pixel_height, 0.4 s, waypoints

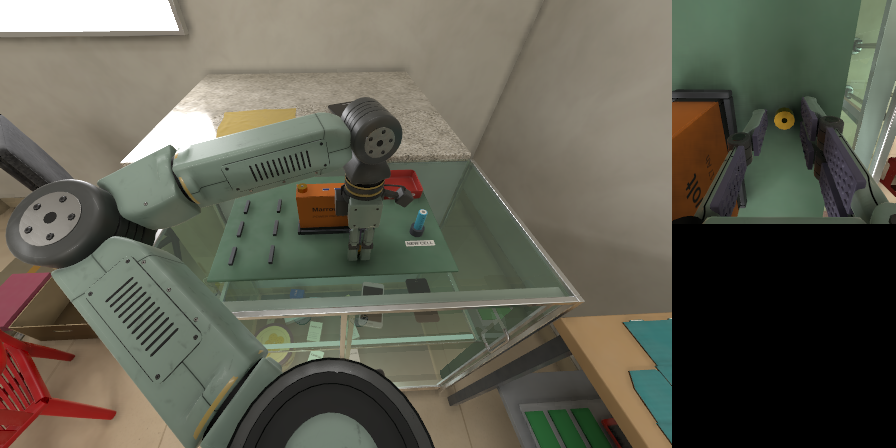R 45 404 324, 0 100 0, 5 0 -100, 33. Base. Head -3 47. Camera 433, 0 73 69, 100 0 0

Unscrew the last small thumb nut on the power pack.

R359224087500544500500 E500499
